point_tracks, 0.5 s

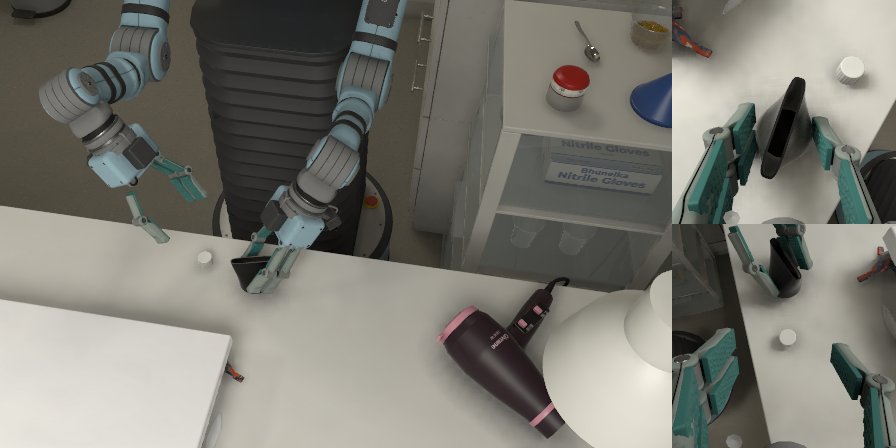R -247 -16 1011, 52 70 50, -42 71 -56, 82. L -126 72 1038, -53 69 49, -42 -72 55, 49. Camera 891, 1 -62 -79
0: (123.5, 154.8, 0.951)
1: (193.5, 190.1, 1.040)
2: (157.1, 236.4, 0.983)
10: (293.5, 215.8, 0.979)
11: (248.5, 252.3, 1.057)
12: (263.9, 285.0, 1.019)

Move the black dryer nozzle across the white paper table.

0: (123.3, 154.7, 0.951)
1: (193.4, 190.0, 1.040)
2: (157.0, 236.4, 0.982)
10: (293.6, 215.8, 0.980)
11: (245.7, 246.1, 1.065)
12: (267.4, 291.7, 1.012)
